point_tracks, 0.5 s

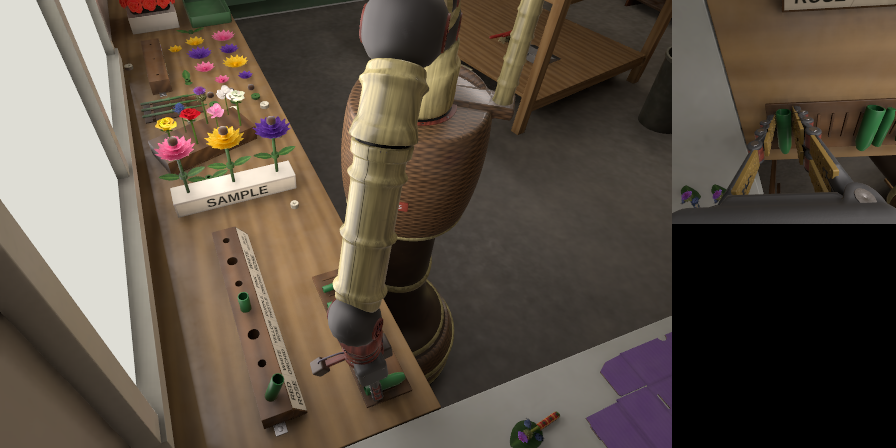R 72 319 924, 16 63 76, -35 -69 63, 27. Base. Camera 1772, 0 -68 -73
0: (365.0, 359.4, 0.832)
1: (376.4, 394.8, 0.909)
2: (366.8, 373.1, 0.939)
base: (0.000, 0.000, 0.000)

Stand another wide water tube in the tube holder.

0: (364.5, 360.0, 0.832)
1: (375.3, 392.4, 0.912)
2: (368.0, 376.0, 0.935)
